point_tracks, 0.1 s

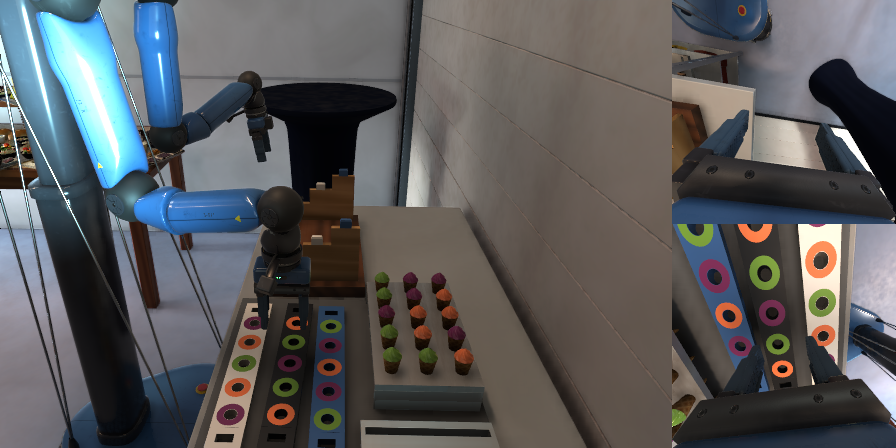R -95 176 893, -2 90 44, -100 -2 -1, 59. L -235 -231 1594, 13 89 43, 2 -44 90, 94. Base. Camera 638, 1 -90 -44
0: (281.5, 262.6, 0.840)
1: (304.9, 319.5, 0.893)
2: (261.4, 318.8, 0.892)
10: (255.6, 115.8, 1.542)
11: (265.7, 146.8, 1.645)
12: (260.4, 157.7, 1.543)
base: (0.000, 0.000, 0.000)

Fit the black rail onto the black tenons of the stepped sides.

0: (285.5, 285.3, 0.821)
1: (309.2, 342.7, 0.873)
2: (265.0, 341.1, 0.874)
10: (255.7, 115.8, 1.542)
11: (265.8, 146.8, 1.645)
12: (260.4, 157.7, 1.543)
